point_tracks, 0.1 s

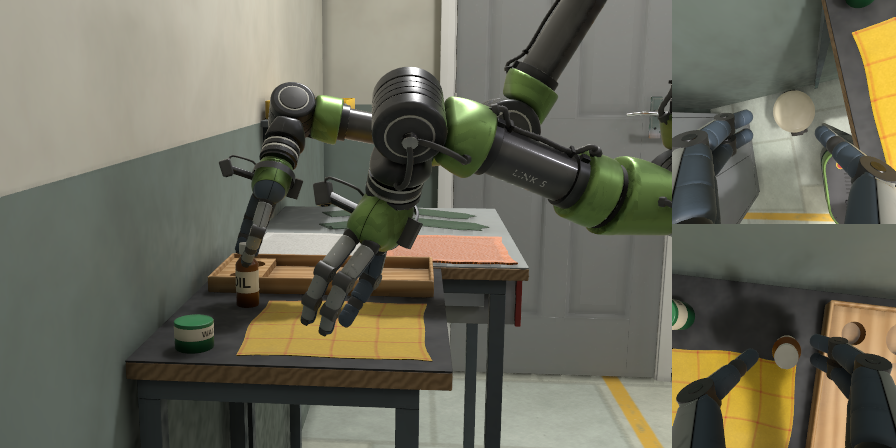R -137 42 1212, -33 93 14, -11 -18 98, 56, tips 0 -37 146, 12 36 147, -12 36 147. L -1 99 848, -44 90 8, 36 9 93, 68, tips 0 43 145, 12 -42 146, -12 -42 146. Base. Camera 1154, -1 -98 -19
0: (271.5, 177.7, 1.195)
1: (247.1, 255.5, 1.174)
2: (247.2, 244.8, 1.249)
3: (0.000, -0.037, 0.146)
4: (0.012, 0.036, 0.147)
5: (-0.012, 0.036, 0.147)
10: (382.4, 215.6, 0.838)
11: (347.5, 313.3, 0.889)
12: (318.8, 314.7, 0.807)
13: (0.000, 0.043, 0.145)
14: (0.012, -0.042, 0.146)
15: (-0.012, -0.042, 0.146)
base: (0.000, 0.000, 0.000)

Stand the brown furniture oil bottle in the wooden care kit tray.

0: (271.5, 201.3, 1.202)
1: (247.0, 278.3, 1.186)
2: (247.4, 267.6, 1.252)
3: (0.000, -0.032, 0.146)
4: (0.012, 0.031, 0.147)
5: (-0.012, 0.031, 0.147)
10: (382.4, 215.5, 0.839)
11: (347.6, 313.2, 0.889)
12: (318.7, 314.6, 0.807)
